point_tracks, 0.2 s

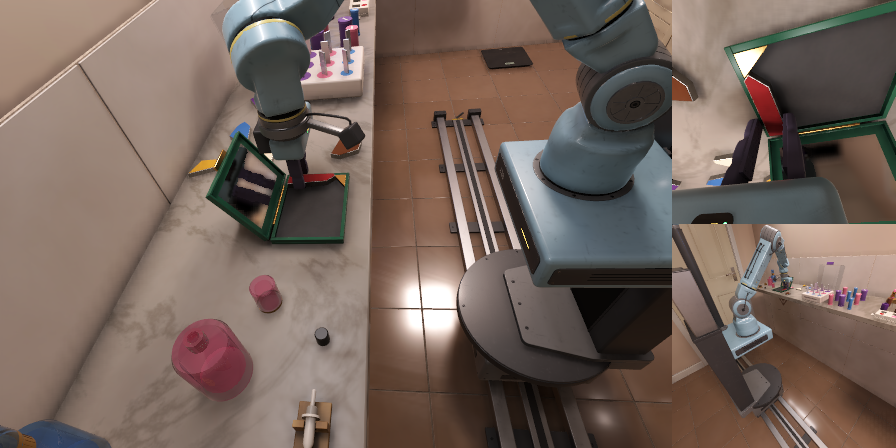R -56 -69 540, 11 68 73, -8 74 -67, 25. Base. Camera 1261, -12 -67 -74
0: (280.3, 105.3, 0.453)
1: (300.3, 168.4, 0.556)
2: (295.7, 187.8, 0.525)
base: (0.000, 0.000, 0.000)

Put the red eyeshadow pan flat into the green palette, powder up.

0: (275.5, 90.4, 0.437)
1: (296.9, 158.1, 0.540)
2: (292.0, 177.5, 0.509)
